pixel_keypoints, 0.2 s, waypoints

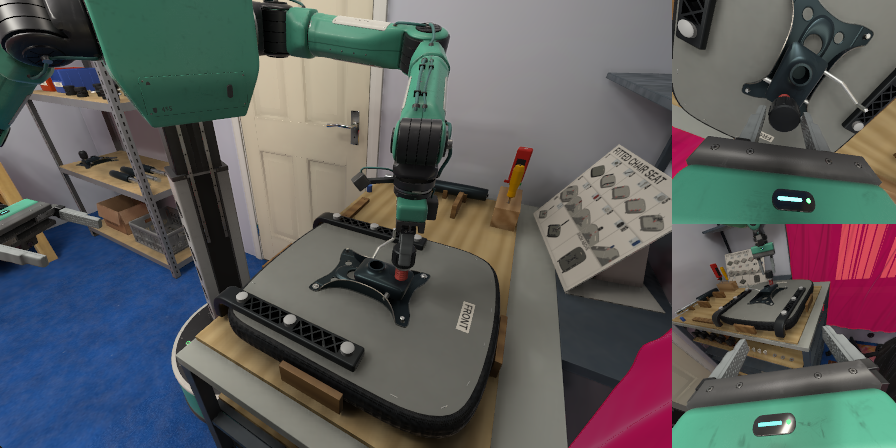R -484 28 544, 96 25 7, -8 52 -85, 110. L 133 50 581, 1 86 51, 18 -50 85, 52. Base. Camera 523, -1 -86 -51

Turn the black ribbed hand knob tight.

R166496500 L574452500559523499576554502 B500500500
